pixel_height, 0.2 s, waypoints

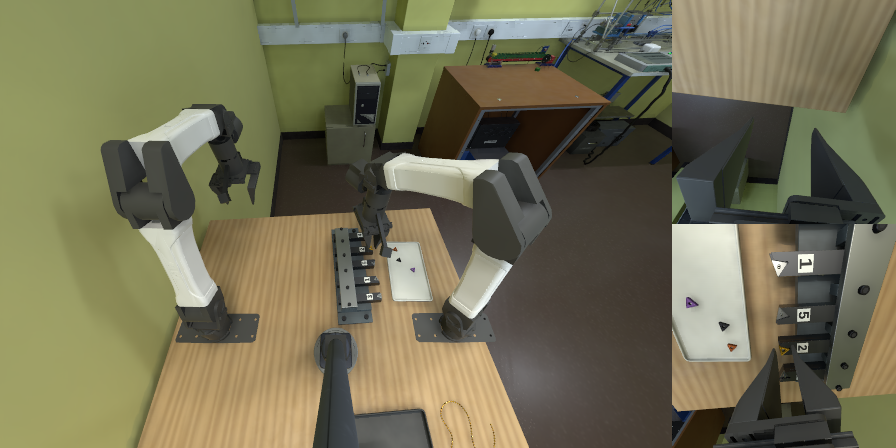R 104 574 351, -6 100 -2, -97 -6 -23, 20. L -294 526 483, -2 100 5, -100 -2 -1, 75. Camera 637, 0 80 60, 100 0 0

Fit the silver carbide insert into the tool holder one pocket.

R372251074502504502500 L239200111
